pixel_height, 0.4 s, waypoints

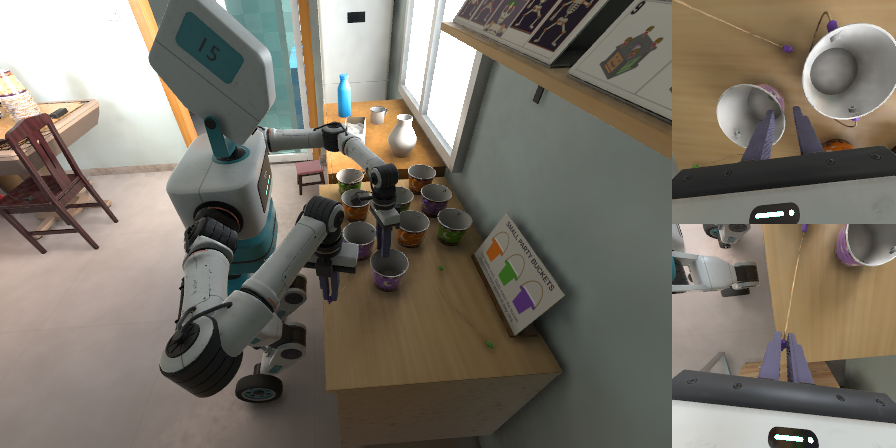R -36 623 437, 0 100 0, 98 0 -19, 10. L 126 710 662, 3 99 -15, -24 15 96, 32. Base. Camera 799, -2 67 75, 100 4 0

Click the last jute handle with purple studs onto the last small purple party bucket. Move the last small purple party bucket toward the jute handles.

R330293176500500500490 L379245112502486502500 B500500500
